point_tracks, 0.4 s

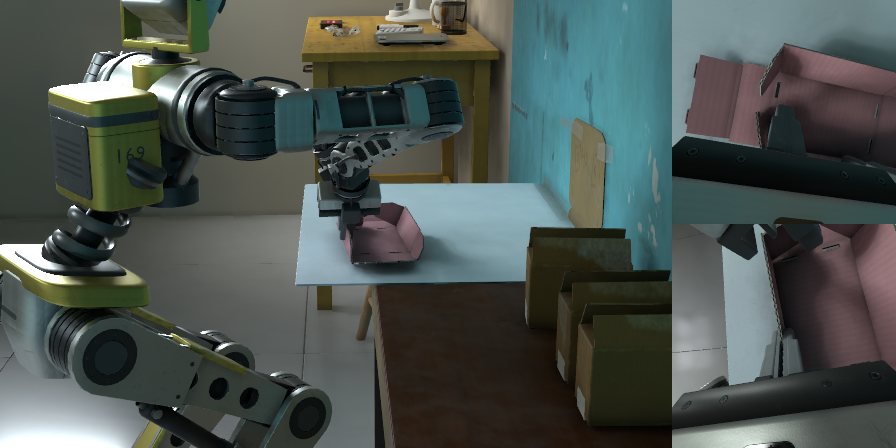R 19 15 2103, -5 64 77, 99 -4 9, 2. L 58 -30 2205, 47 83 29, 9 28 -96, 0. Base. Camera 631, -1 -96 -28
0: (348.6, 188.7, 2.011)
1: (339.3, 231.4, 2.102)
2: (350.9, 230.9, 2.104)
10: (335.6, 156.1, 2.171)
11: (365.1, 209.3, 2.195)
12: (363.9, 206.6, 2.214)
base: (0.000, 0.000, 0.000)

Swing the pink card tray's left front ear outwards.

0: (348.5, 189.7, 2.013)
1: (339.9, 233.8, 2.102)
2: (350.5, 233.4, 2.104)
10: (329.7, 166.7, 2.192)
11: (359.0, 219.2, 2.216)
12: (357.9, 216.5, 2.235)
